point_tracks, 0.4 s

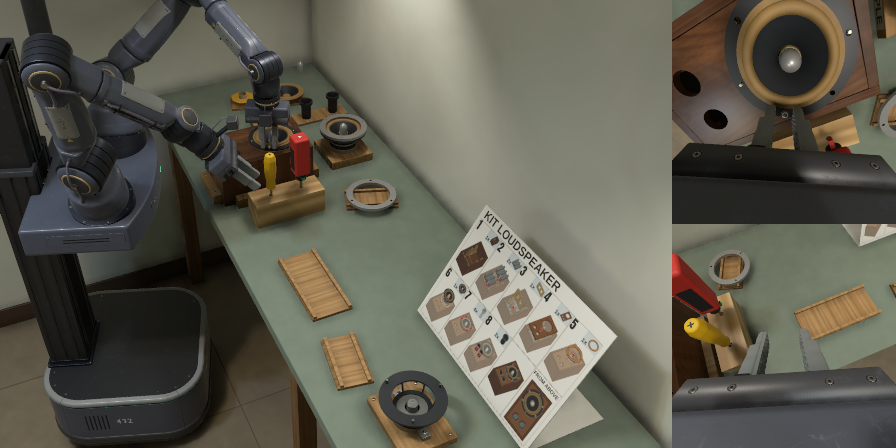R -192 -104 1843, 68 51 53, 11 63 -77, 36. L -178 -215 2091, -1 78 63, 100 6 -6, 20. Base. Camera 2109, 0 -77 -63
0: (214.1, 149.6, 1.780)
1: (252.6, 171.4, 1.865)
2: (253.4, 185.6, 1.822)
10: (266.2, 102.8, 2.015)
11: (275.5, 142.6, 2.090)
12: (260.7, 141.8, 2.092)
base: (0.000, 0.000, 0.000)

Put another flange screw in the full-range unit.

10: (265.5, 86.6, 2.010)
11: (275.2, 127.5, 2.083)
12: (259.6, 125.6, 2.089)
